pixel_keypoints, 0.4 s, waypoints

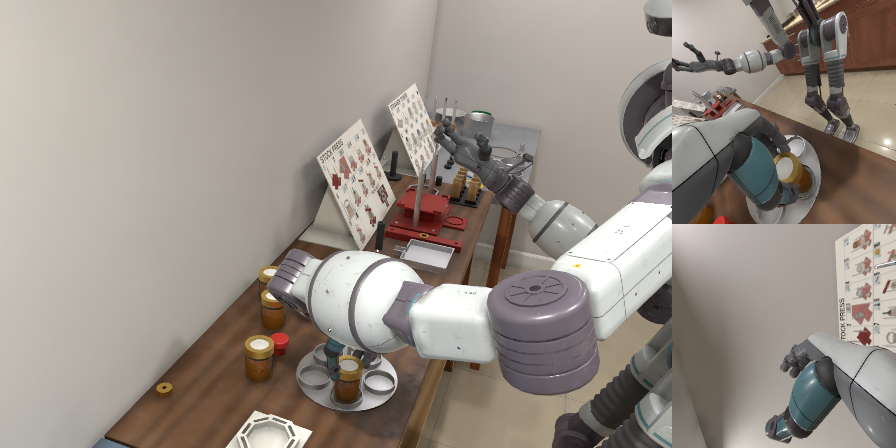R 319 -232 1620, -40 -43 -81, -76 -34 55, 80, tips 21 7 153, 33 108 155, 9 108 155. L 25 269 1227, -5 89 45, -73 27 -62, 49, tips 22 -22 153, 34 -91 154, 9 -91 154. Base. Camera 862, 7 -90 -43

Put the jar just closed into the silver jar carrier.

R634398500640370501608356498t499500500i500499500m500501500 L516628500498717498525695501t500501500i500499500m500499500 B500500500
